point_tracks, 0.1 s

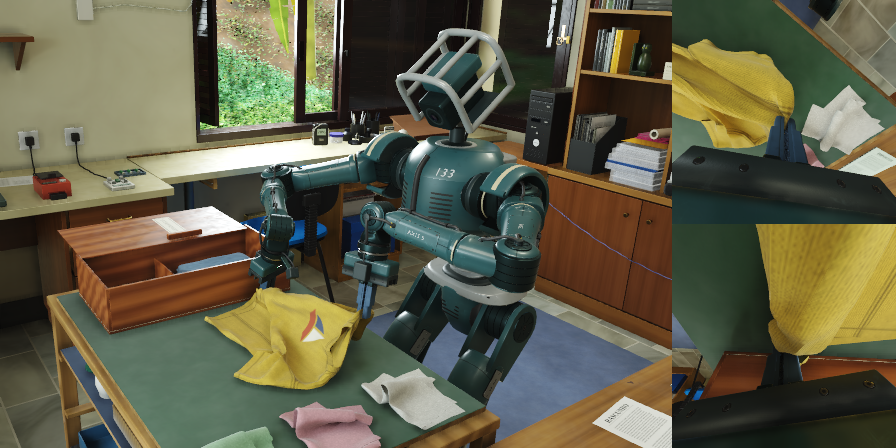R -179 177 1708, -22 80 56, -64 32 -70, 2. L 60 187 1426, -14 97 18, 82 22 -53, 3. Base. Camera 764, 3 -95 -32
0: (272.4, 255.7, 1.641)
1: (267.8, 290.6, 1.716)
2: (261.6, 294.0, 1.700)
10: (371.4, 256.5, 1.404)
11: (367.6, 312.3, 1.420)
12: (358.4, 309.2, 1.433)
base: (0.000, 0.000, 0.000)

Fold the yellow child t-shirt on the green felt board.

0: (272.4, 254.3, 1.641)
1: (265.8, 288.1, 1.717)
2: (262.8, 292.7, 1.701)
10: (372.2, 256.3, 1.403)
11: (368.6, 312.3, 1.419)
12: (360.0, 309.5, 1.430)
